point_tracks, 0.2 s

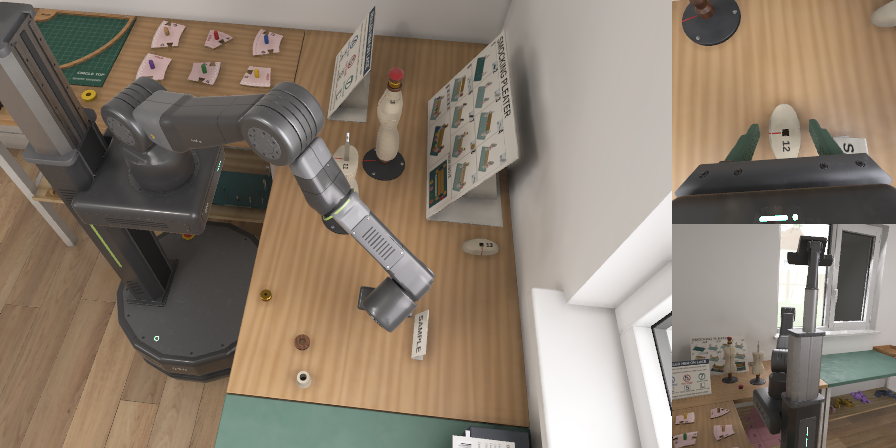R 108 167 1157, 6 8 99, 99 15 -7, 70. Base. Camera 1096, 1 -54 -84
0: (385.2, 301.1, 1.038)
1: (363.4, 294.3, 1.161)
2: (403.6, 300.8, 1.154)
base: (0.000, 0.000, 0.000)

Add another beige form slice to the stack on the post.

0: (384.4, 303.4, 1.048)
1: (363.4, 296.8, 1.171)
2: (403.3, 303.4, 1.163)
